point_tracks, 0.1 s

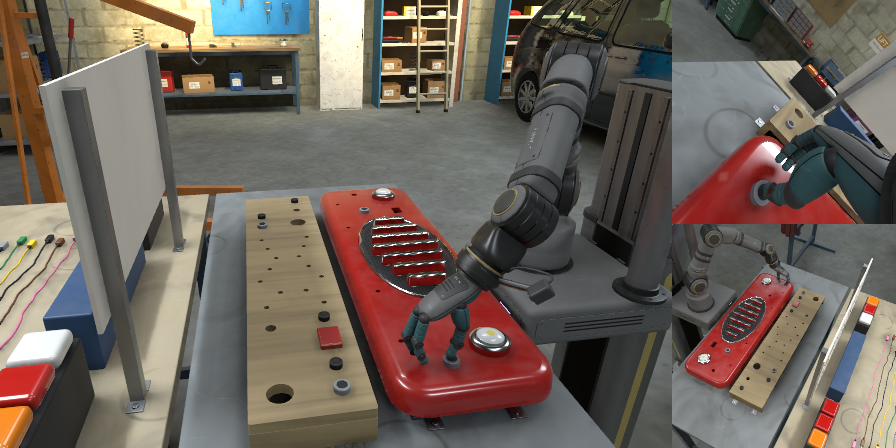R 137 175 672, 1 91 40, -99 8 -15, 26, tips 12 19 104, 18 58 105, 3 58 105. Base. Camera 1374, 0 -91 -41
0: (442.4, 274.9, 0.624)
1: (451.7, 349.9, 0.675)
2: (419.2, 353.8, 0.669)
3: (0.012, 0.019, 0.104)
4: (0.018, 0.058, 0.105)
5: (0.003, 0.058, 0.105)
base: (0.000, 0.000, 0.000)

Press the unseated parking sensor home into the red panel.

0: (442.1, 278.4, 0.626)
1: (450.7, 352.7, 0.678)
2: (418.1, 356.4, 0.671)
3: (0.013, 0.020, 0.105)
4: (0.018, 0.059, 0.105)
5: (0.003, 0.060, 0.105)
